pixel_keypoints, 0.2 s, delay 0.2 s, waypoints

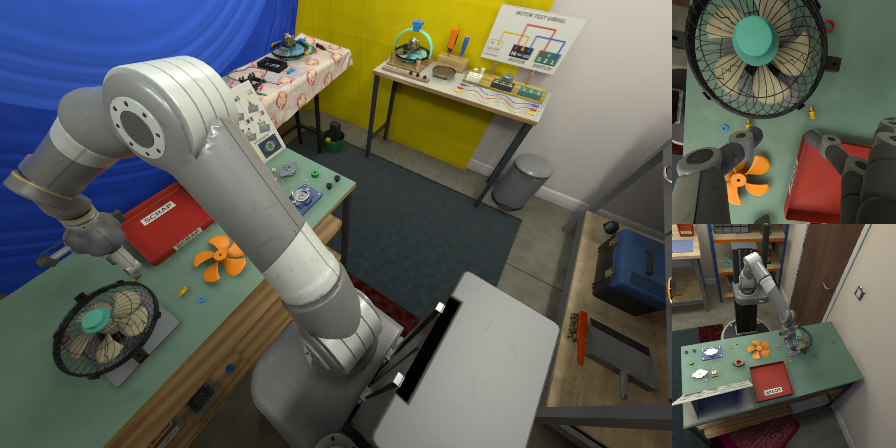R -557 108 676, -13 66 74, -88 -42 22, 56, tips 0 -41 176, 30 122 159, 0 39 178, -30 125 157. Base. Camera 777, 0 -59 -81

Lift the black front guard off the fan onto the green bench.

R214563355265615377243588387t500500500i500504496m500500499r500500500 B500500501
